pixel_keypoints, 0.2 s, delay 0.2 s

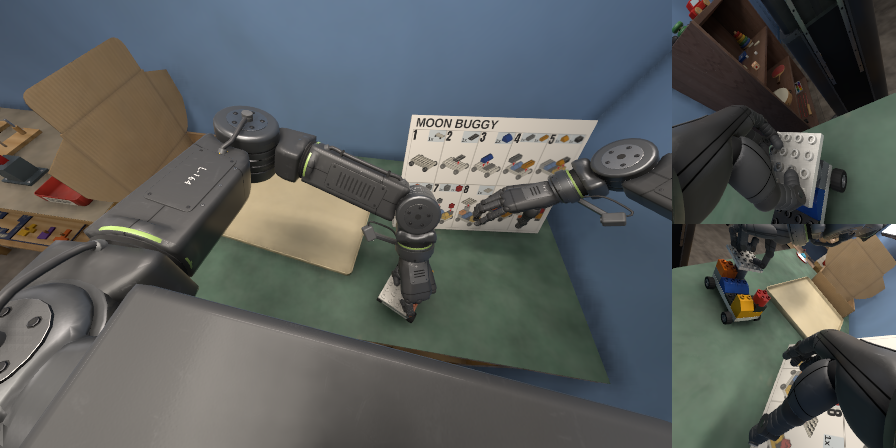R 376 -3 518, 0 52 86, -99 -10 6, 80, tips 13 -7 104, 18 85 106, 3 85 106, -11 86 102, -23 82 89. L 134 147 474, -2 50 87, -18 -85 49, 17, tips 14 -19 91, 14 -58 91, 5 -38 52, -8 -36 47, -19 -35 43. Camera 581, 0 -52 -86

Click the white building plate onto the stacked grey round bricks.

R700446501685500500637493501t500500500i500501500m500500500r500500500l499503498 L578581530558597516562612532t500489496i502510497m500500500r500500500l500500500
